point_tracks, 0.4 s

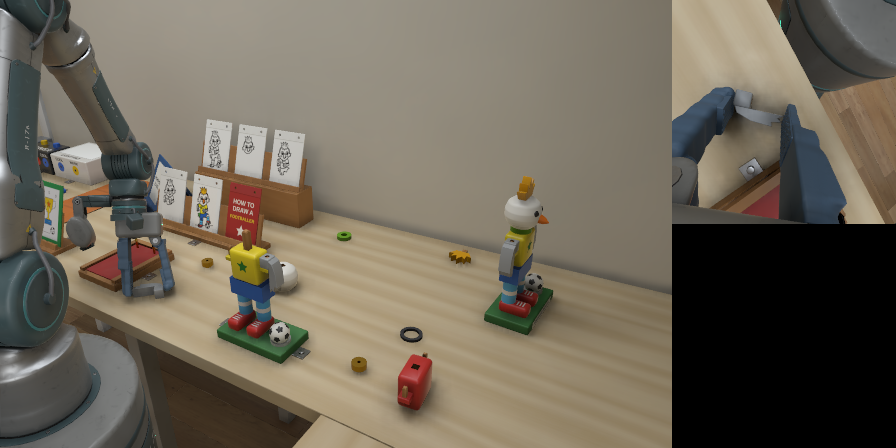R -395 127 1043, 4 100 0, -98 3 -19, 59. Camera 1329, -3 -90 -43
0: (129.1, 226.7, 1.044)
1: (152.5, 287.3, 1.051)
2: (109.8, 289.7, 1.036)

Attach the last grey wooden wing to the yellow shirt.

0: (147.6, 202.8, 1.019)
1: (172.7, 263.1, 1.042)
2: (134.6, 266.4, 1.029)
